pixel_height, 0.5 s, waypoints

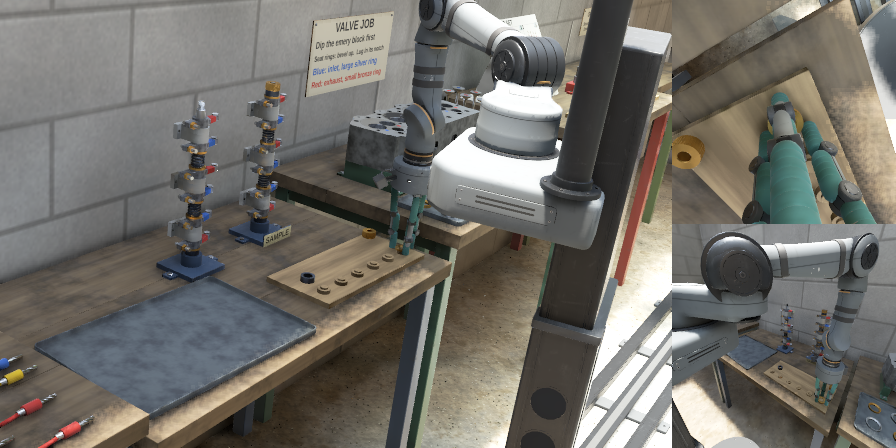R 247 781 1877, 0 100 1, 94 1 -33, 32. Base. Camera 812, 4 37 93, 99 -12 0

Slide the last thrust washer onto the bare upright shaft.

R362188170500459500497
